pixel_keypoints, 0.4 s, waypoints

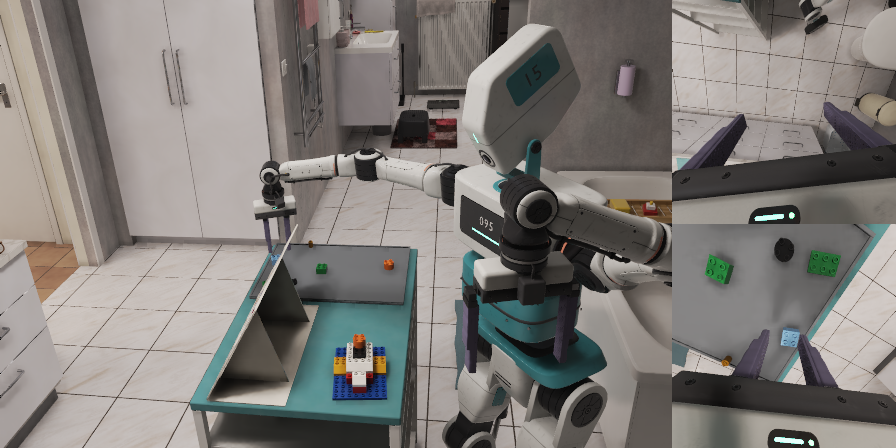R -182 74 2033, 6 88 47, -98 14 -14, 48. L 273 202 961, 6 90 44, 99 -10 7, 128. Base. Camera 1016, -6 -90 -44

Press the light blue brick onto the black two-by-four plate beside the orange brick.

R435488507449535508428539508 L683596500 B500500500
